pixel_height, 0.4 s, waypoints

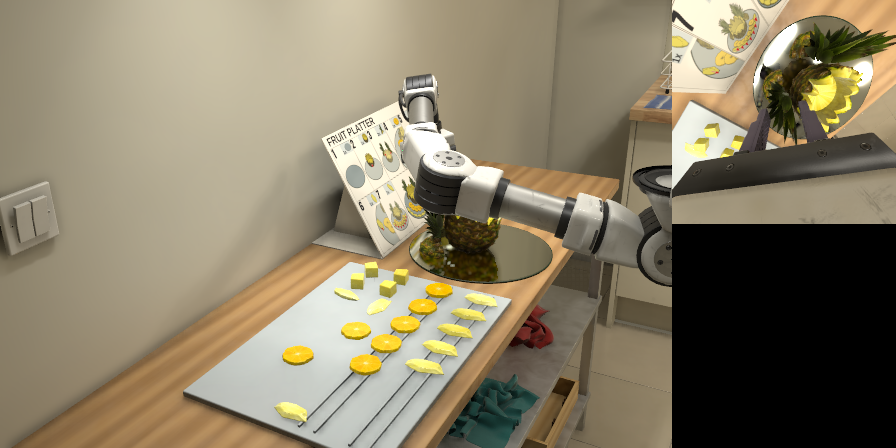R 192 565 1506, 13 99 5, 91 -14 39, 41. Base. Camera 718, -2 39 92, 100 4 0

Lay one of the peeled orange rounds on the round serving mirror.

R438170204500500500500 B500500500
